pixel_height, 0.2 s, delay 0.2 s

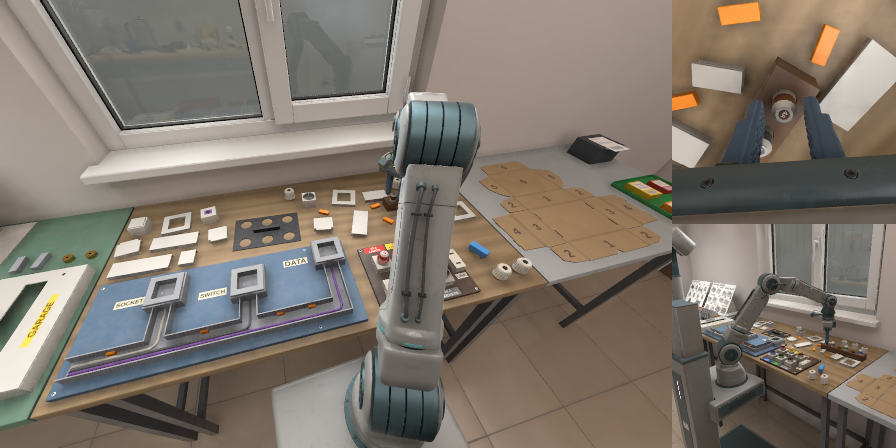R 189 491 643, 0 100 0, -76 0 65, 31. Base. Camera 550, 0 70 71, 100 0 0

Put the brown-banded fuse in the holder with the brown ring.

R393194052500500500500
